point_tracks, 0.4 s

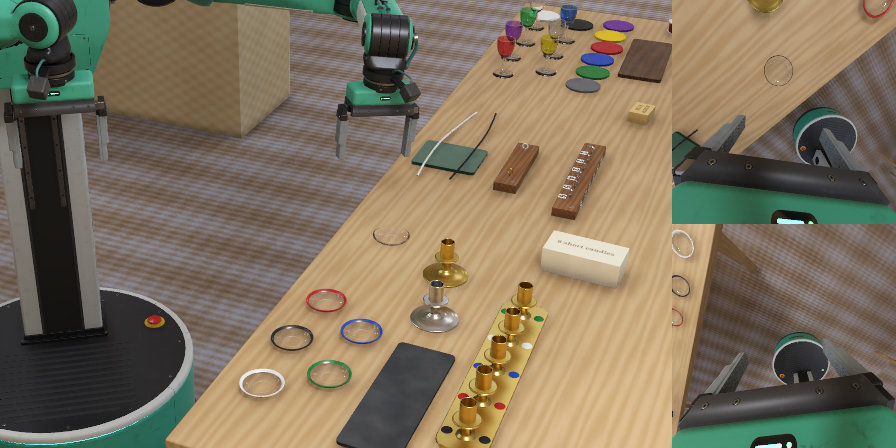R -401 -101 1630, -2 87 50, -97 10 -20, 110. L 66 -129 1952, -10 88 47, -95 6 -30, 110. Camera 995, 2 -87 -49
0: (50.9, 77.0, 1.571)
1: (105.1, 150.2, 1.644)
2: (13.6, 157.7, 1.617)
10: (380.7, 84.5, 1.896)
11: (337.2, 150.3, 1.932)
12: (407.4, 147.6, 1.972)

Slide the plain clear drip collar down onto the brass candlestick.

0: (50.9, 76.8, 1.571)
1: (105.2, 150.0, 1.644)
2: (13.7, 157.6, 1.617)
10: (387.1, 109.8, 1.897)
11: (343.4, 175.0, 1.933)
12: (413.5, 171.9, 1.973)
